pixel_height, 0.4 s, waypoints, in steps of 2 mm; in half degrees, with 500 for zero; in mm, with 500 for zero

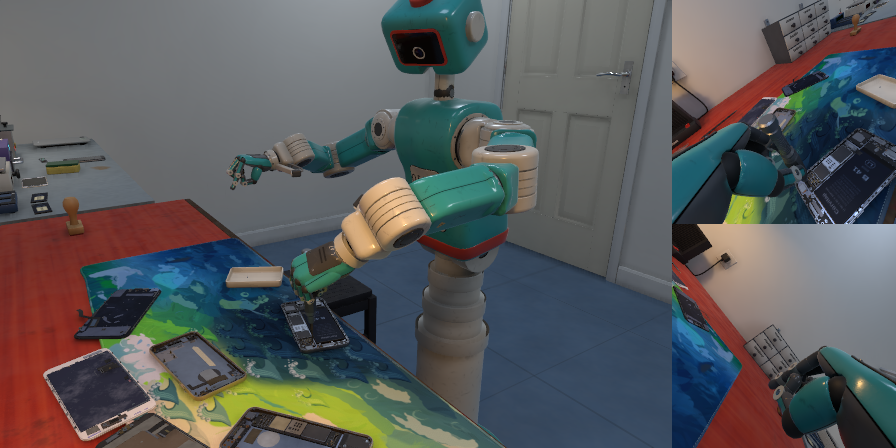R -206 244 984, -55 74 -38, -61 -67 -42, 0, tips 14 29 53, 12 32 82, 4 29 49, -6 27 43, -15 25 40. L -34 276 569, -11 87 48, 98 1 20, 4, tips 10 -22 83, 10 -41 83, 4 -29 42, -6 -27 38, -14 -27 34. Camera 1108, 0 31 95, 100 1 0

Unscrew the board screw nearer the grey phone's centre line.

R233185432500499500500t500500500i500500500m500500500r500500501l500500500 L310291416500500500496t499489497i501510496m500500501r500500500l500500500
